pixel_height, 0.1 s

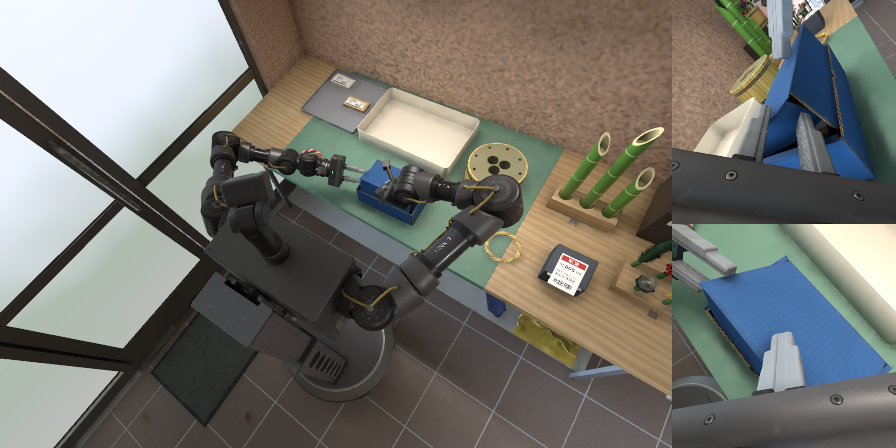R 6 1062 687, -12 74 66, 87 -23 43, 0. L -92 1092 751, 95 13 -29, -27 79 -54, 28. Base. Camera 1217, -15 88 45, 99 17 0

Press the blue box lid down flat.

R388183155 L350172135500500500500 B500500500
